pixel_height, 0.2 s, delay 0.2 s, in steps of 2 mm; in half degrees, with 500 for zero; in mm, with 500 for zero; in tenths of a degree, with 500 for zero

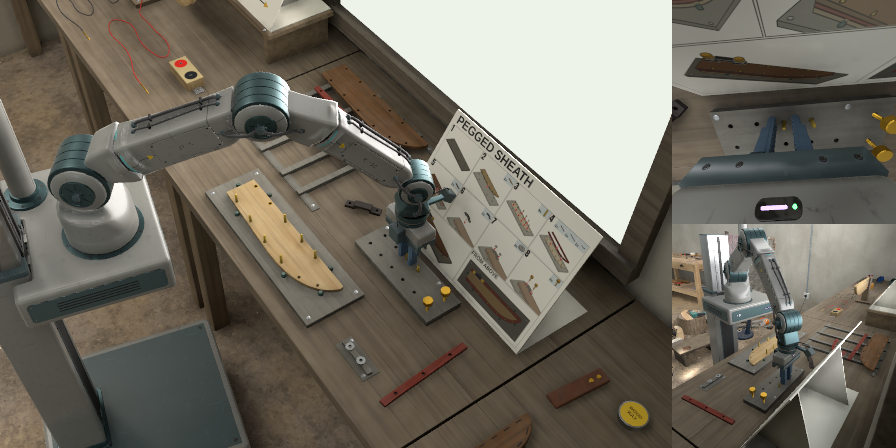R 143 1362 1110, 0 100 0, 55 0 -84, 22. Base. Camera 2190, -1 75 66, 100 1 0

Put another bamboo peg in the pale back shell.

R406254415500500500484 B500500500
